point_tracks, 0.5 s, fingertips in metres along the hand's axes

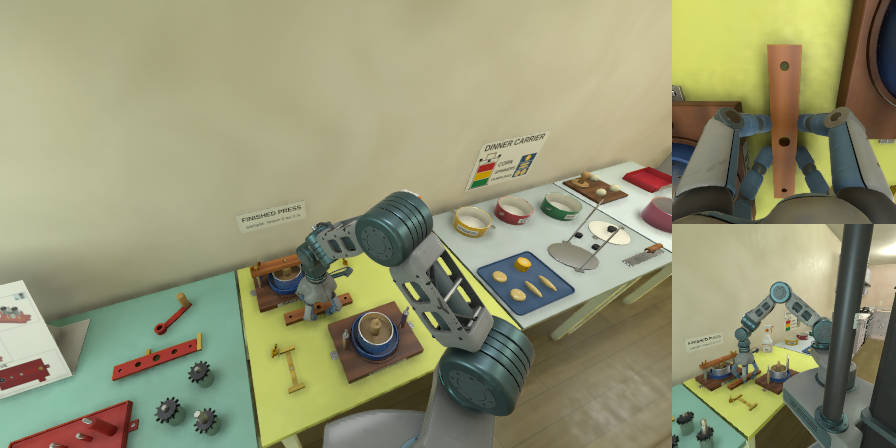R -54 260 858, 0 74 68, -41 62 -67, 46, tips 0 -32 156, 33 0 157, 0 33 157, -32 0 157. Base. Camera 1521, 0 -74 -68
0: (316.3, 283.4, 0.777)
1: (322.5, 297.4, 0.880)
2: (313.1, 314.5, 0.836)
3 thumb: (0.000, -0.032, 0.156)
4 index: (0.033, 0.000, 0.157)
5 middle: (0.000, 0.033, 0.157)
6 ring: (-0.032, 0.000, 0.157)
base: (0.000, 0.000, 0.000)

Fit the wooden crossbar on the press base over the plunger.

0: (317.2, 274.9, 0.745)
1: (322.5, 292.3, 0.843)
2: (315.0, 305.9, 0.809)
3 thumb: (0.000, -0.013, 0.148)
4 index: (0.004, 0.000, 0.143)
5 middle: (0.000, 0.003, 0.143)
6 ring: (-0.003, 0.000, 0.143)
